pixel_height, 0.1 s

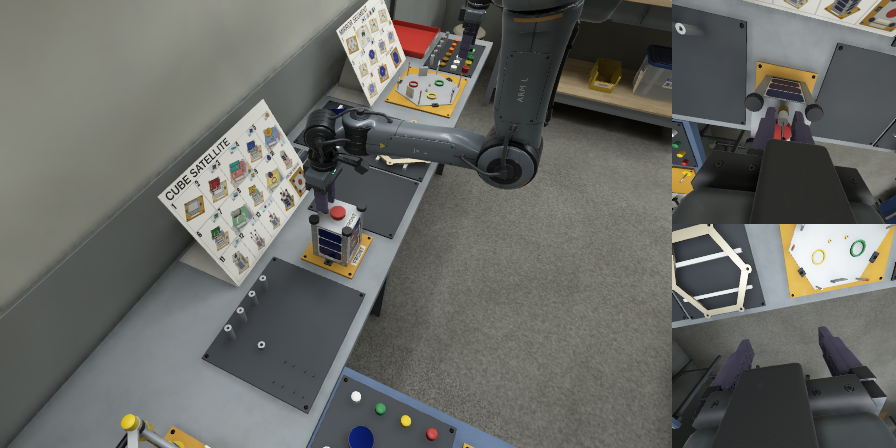R 420 584 1238, 0 100 0, 43 0 90, 94. L -23 697 662, 2 100 -2, 43 1 90, 26. Base. Camera 862, 0 76 65, 100 0 0

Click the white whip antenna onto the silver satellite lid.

R466046278 L327196189500500500500 B500500500
